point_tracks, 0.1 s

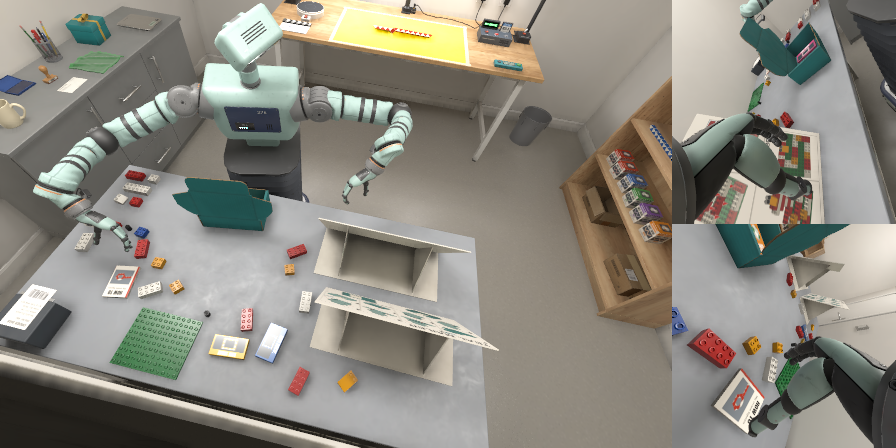R -669 61 904, -10 86 50, 99 13 -3, 81, tips 13 -11 103, 17 89 104, 3 89 105. L 68 -93 1032, -1 67 74, 89 -33 31, 60, tips 13 -3 105, 17 -76 105, 4 -76 105. Base. Camera 1741, 7 -57 -82
0: (99.8, 207.8, 0.844)
1: (95.3, 241.0, 0.906)
2: (127.7, 245.6, 0.902)
3: (0.013, -0.011, 0.103)
4: (0.017, 0.089, 0.104)
5: (0.003, 0.089, 0.105)
10: (357.2, 167.2, 0.943)
11: (365.0, 192.1, 1.044)
12: (344.5, 199.2, 1.019)
13: (0.013, -0.003, 0.105)
14: (0.017, -0.076, 0.105)
15: (0.004, -0.076, 0.105)
base: (0.000, 0.000, 0.000)

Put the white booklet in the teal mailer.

0: (95.9, 220.7, 0.837)
1: (88.6, 256.0, 0.888)
2: (123.0, 259.2, 0.889)
3: (0.013, -0.010, 0.103)
10: (357.1, 167.2, 0.943)
11: (364.8, 192.2, 1.044)
12: (344.5, 199.2, 1.019)
